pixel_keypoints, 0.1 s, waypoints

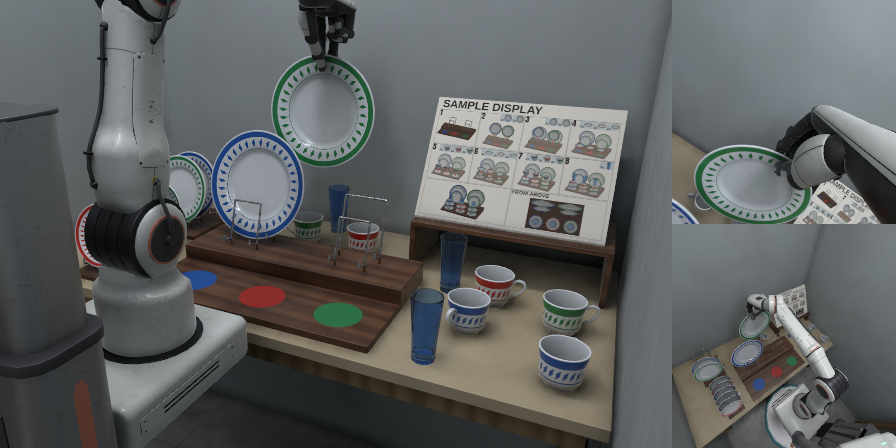R -30 -379 1368, 8 84 54, 39 -53 76, 0, tips 21 58 176, 34 76 177, 9 78 176, -14 60 80, -31 60 73. Base. Camera 1367, 1 -94 -35

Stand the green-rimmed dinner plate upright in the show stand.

R499173448503258454507252454t504535483i496484493m499486493r500500500l501499501 B500500500
